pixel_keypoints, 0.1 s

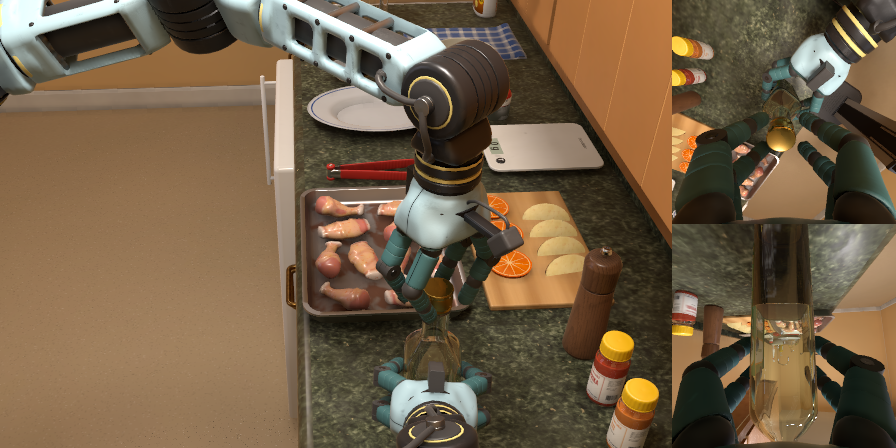R 102 175 842, 8 -11 99, -100 -5 8, 54, tips 19 -36 130, 19 34 131, -19 34 131, -19 -36 131. L 99 67 764, 1 80 60, -84 33 -43, 30, tips 18 23 131, 19 -23 131, -19 -23 131, -19 24 131. Camera 797, -1 -80 -59

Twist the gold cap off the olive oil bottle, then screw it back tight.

R597799500619741501565736499t500533489i500452477m500452477r500549478 L609448502581611503616586500t500495500i500505500m500505500r500494500
